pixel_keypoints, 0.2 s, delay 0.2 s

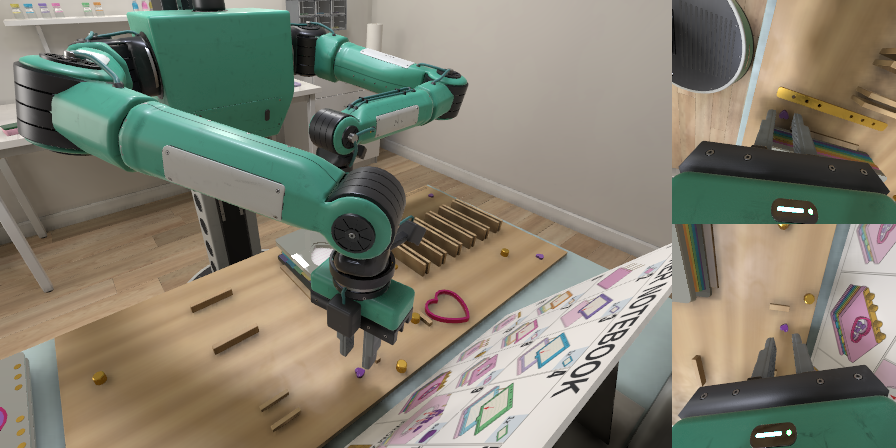R 28 163 458, 0 84 54, 82 31 -48, 23. L -2 11 747, 0 84 54, 72 38 -59, 23. Base. Camera 449, 0 -84 -55

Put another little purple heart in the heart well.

R524582500 L498434506506517506491505505 B500500500
